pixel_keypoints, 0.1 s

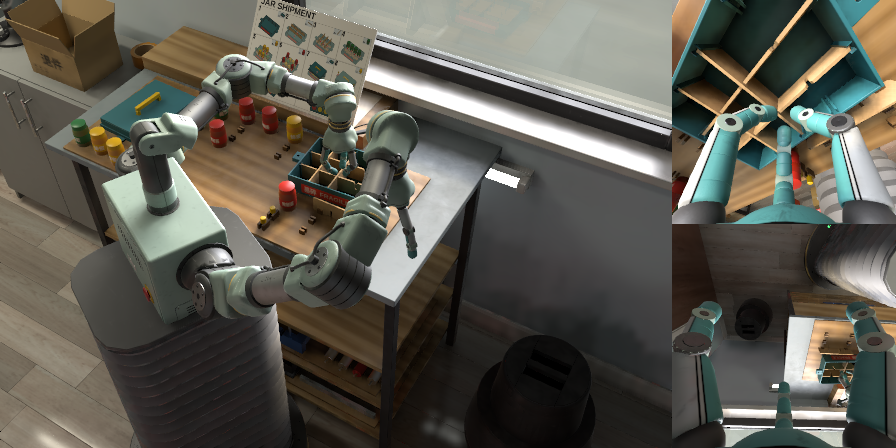R 104 5 1477, 2 69 72, -53 -60 60, 142, tips 0 -82 147, 71 41 147, -71 41 147. L 13 -153 2048, 2 69 72, 72 49 -49, 19, tips 0 17 147, 15 -8 147, -15 -8 147. Base. Camera 2340, -2 -70 -72

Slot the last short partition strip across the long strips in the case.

R553436500574540500529467500 L503373491507429491502419491i500500500m500500500 B500500500
